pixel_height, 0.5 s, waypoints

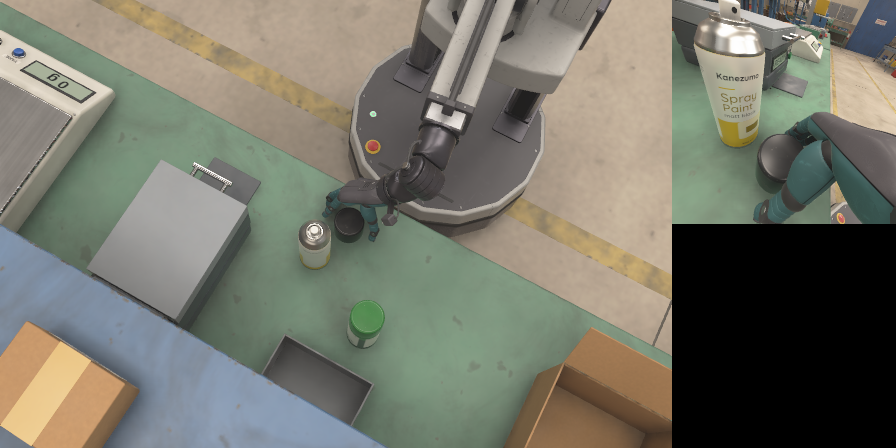R 60 1519 497, -14 92 -37, -86 7 50, 93, tips 15 -9 122, 21 102 119, 4 104 123, -12 109 118, -28 98 100. Camera 1544, 2 95 31, 100 -2 0

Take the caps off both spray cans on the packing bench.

R349220037t500499500i500501500m500501500r500497501l500503498
